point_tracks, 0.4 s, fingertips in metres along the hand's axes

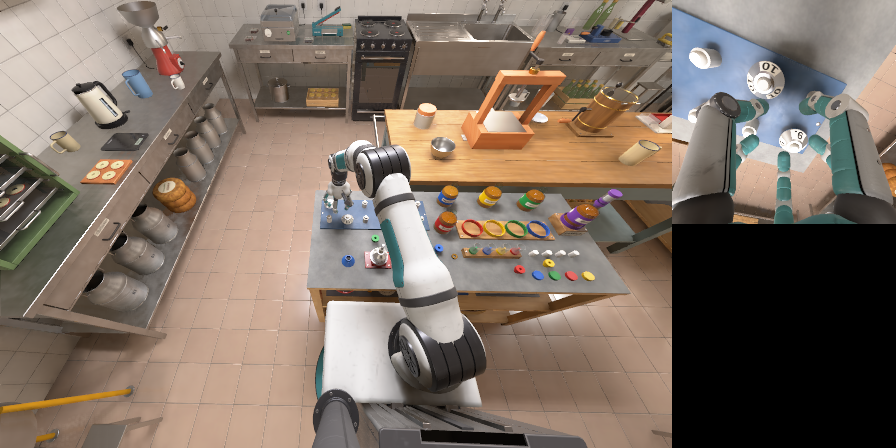R 13 -95 1068, 0 56 83, -83 -45 31, 68, tips 0 -42 147, 40 -13 147, 24 34 147, -25 34 147, -40 -13 147. Base. Camera 929, 0 -55 -83
0: (337.8, 185.3, 0.968)
1: (345.5, 207.0, 1.054)
2: (330.0, 199.1, 1.081)
3 thumb: (0.000, -0.042, 0.147)
4 index: (0.040, -0.013, 0.147)
5 middle: (0.024, 0.034, 0.147)
6 ring: (-0.025, 0.034, 0.147)
7 little: (-0.040, -0.013, 0.147)
base: (0.000, 0.000, 0.000)

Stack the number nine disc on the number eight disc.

0: (329.1, 182.5, 1.032)
1: (336.9, 203.0, 1.119)
2: (322.5, 195.6, 1.146)
4 index: (0.039, -0.013, 0.147)
5 middle: (0.024, 0.033, 0.146)
7 little: (-0.040, -0.012, 0.146)
